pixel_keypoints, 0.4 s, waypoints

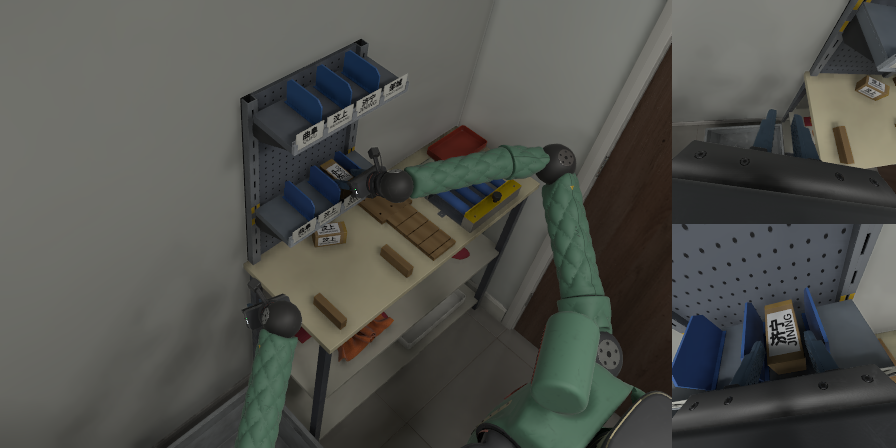R 30 -132 1860, -62 -16 77, 73 -49 49, 55. L -202 207 1652, -39 -4 92, 88 -32 36, 22. Base. Camera 1656, 8 -64 -76

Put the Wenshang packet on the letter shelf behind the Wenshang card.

R562440473522446471539426473 L434631499 B500500500
